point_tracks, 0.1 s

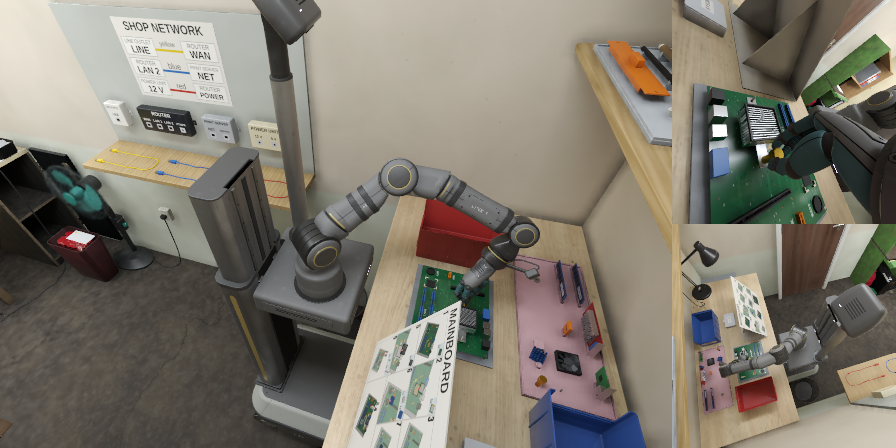R 344 191 896, 2 72 69, -93 27 -25, 10, tips 12 27 105, 21 50 106, 5 50 105. Base. Camera 839, -3 -72 -69
0: (479.1, 266.8, 0.813)
1: (471.7, 294.1, 0.900)
2: (462.1, 297.8, 0.893)
3: (0.012, 0.027, 0.105)
4: (0.021, 0.050, 0.106)
5: (0.005, 0.050, 0.105)
base: (0.000, 0.000, 0.000)

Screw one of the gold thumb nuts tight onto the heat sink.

0: (479.1, 266.8, 0.813)
1: (469.8, 292.1, 0.904)
2: (463.9, 300.0, 0.887)
3: (0.012, 0.026, 0.105)
4: (0.021, 0.051, 0.106)
